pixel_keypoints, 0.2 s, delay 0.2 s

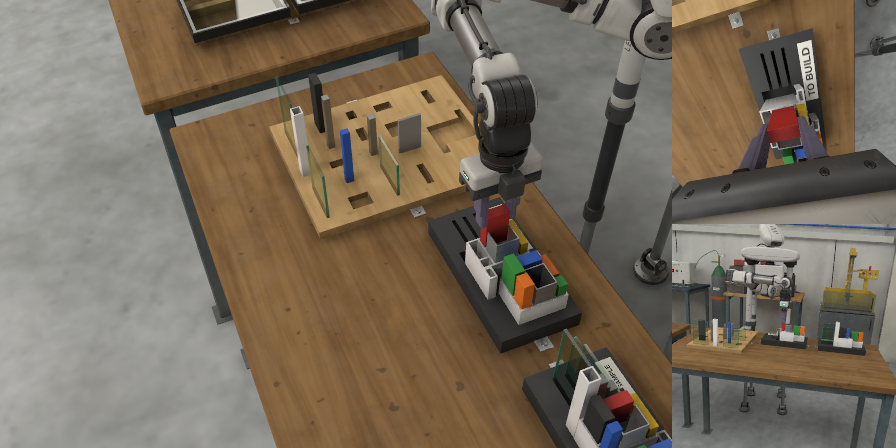R 248 -15 1256, 7 67 74, 94 -30 17, 38. Base. Camera 1071, -8 -66 -74

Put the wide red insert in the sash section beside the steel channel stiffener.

R662425521643512521669499519
